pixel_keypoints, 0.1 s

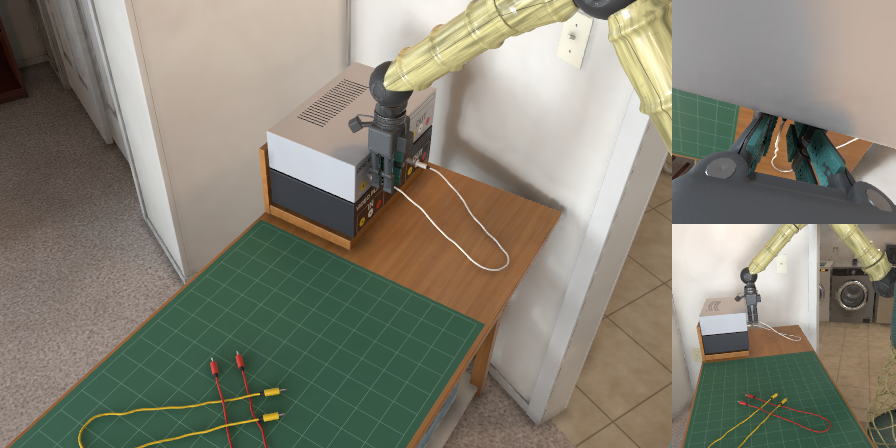R 108 -97 1477, 1 74 67, 55 -56 61, 20. Camera 1105, 0 -74 -68

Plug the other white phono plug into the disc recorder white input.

R552362500543439498555423501
